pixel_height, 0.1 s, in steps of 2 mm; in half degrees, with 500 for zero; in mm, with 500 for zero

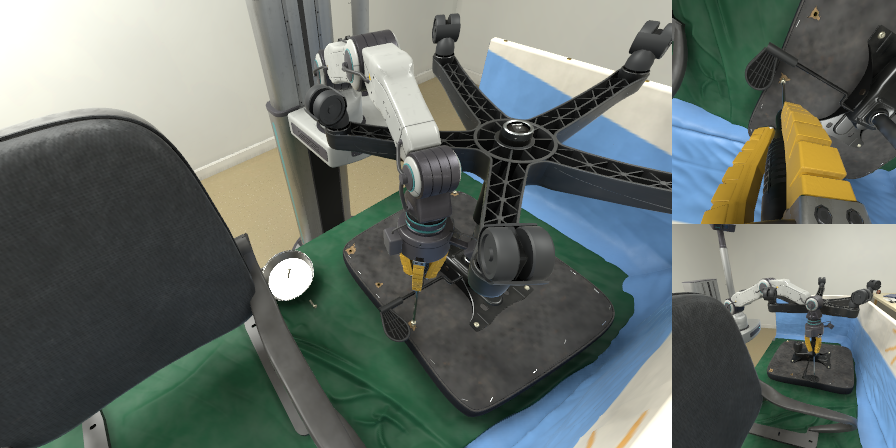R 112 547 349, 2 100 -7, 30 6 95, 16. Camera 1549, -6 74 67, 100 9 0

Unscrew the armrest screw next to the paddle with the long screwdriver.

R418278499500498500488
